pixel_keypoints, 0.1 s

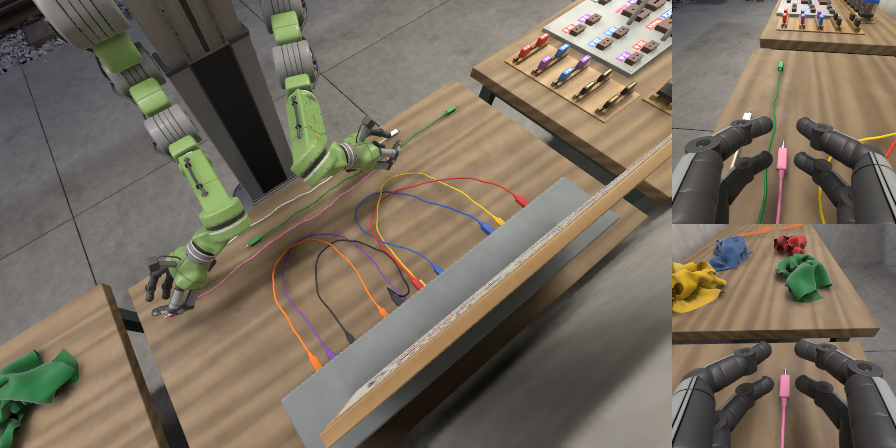R -375 169 670, -65 71 28, -59 -70 40, 20, tips 18 -18 146, 18 18 146, -18 18 147, -18 -18 147. L 134 -199 790, 72 -30 63, 63 67 -40, 20, tips 18 18 147, 18 -18 147, -18 -18 147, -18 18 147. Base. Camera 710, -10 -43 -90

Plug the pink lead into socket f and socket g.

R355559500330628498323602502i500500500m500501500r500499500 L520393500556388502547377498t500500500i500499500m500500500r500500500 B500500500
